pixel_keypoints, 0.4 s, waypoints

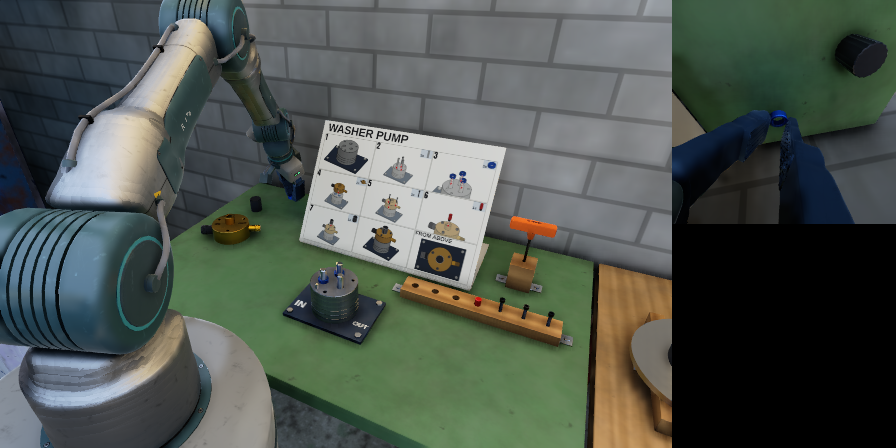R -121 -91 1213, 11 55 83, -65 -59 48, 17. Base. Camera 601, -2 -85 -52

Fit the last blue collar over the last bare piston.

R435392398441450403432442397 B500500500
